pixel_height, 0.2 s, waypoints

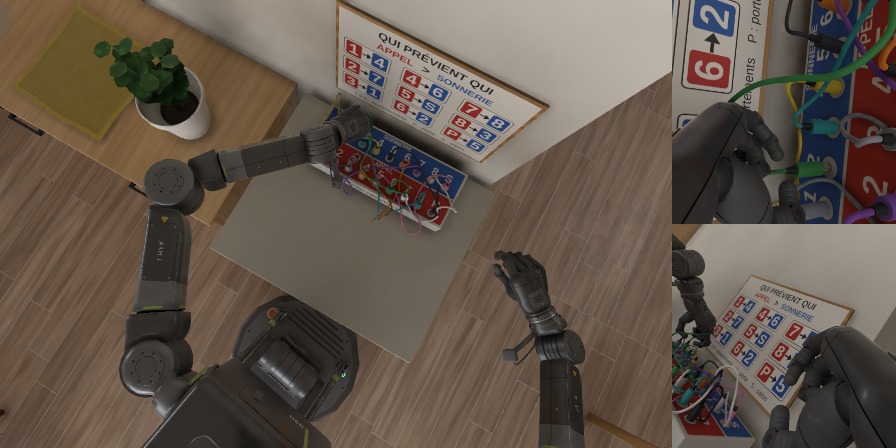R 362 852 55, -35 60 72, -27 -80 54, 10, tips 17 29 106, 18 65 108, 6 43 74, -10 41 66, -21 39 60. L 36 943 405, -16 87 47, -95 0 -32, 10, tips 17 -29 107, 17 -65 108, 6 -43 75, -10 -41 65, -21 -39 59. Base. Camera 1050, 0 99 15, 100 0 0

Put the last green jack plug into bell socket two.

R494257197500500500501t500500500i499500500m500500500r500500500l499500500 L348126103500500500501t500500500i500501500m500500500r500500501l500500500 B500500500
